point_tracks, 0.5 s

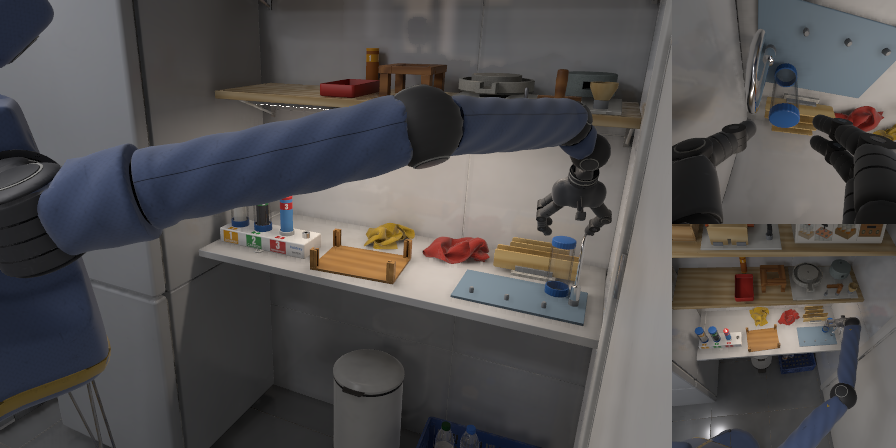R 568 6 1301, 18 58 79, -95 -11 30, 73, tips 0 -48 176, 15 47 178, -15 47 178. Base. Camera 652, 0 -94 -34
0: (576.6, 194.7, 1.206)
1: (588.7, 227.8, 1.287)
2: (547.7, 223.3, 1.315)
3: (0.000, -0.048, 0.176)
4: (0.015, 0.047, 0.178)
5: (-0.015, 0.047, 0.178)
base: (0.000, 0.000, 0.000)

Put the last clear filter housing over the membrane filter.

0: (572.9, 211.0, 1.255)
1: (584.3, 241.6, 1.337)
2: (545.4, 237.7, 1.363)
3: (0.000, -0.046, 0.176)
4: (0.015, 0.045, 0.178)
5: (-0.015, 0.045, 0.178)
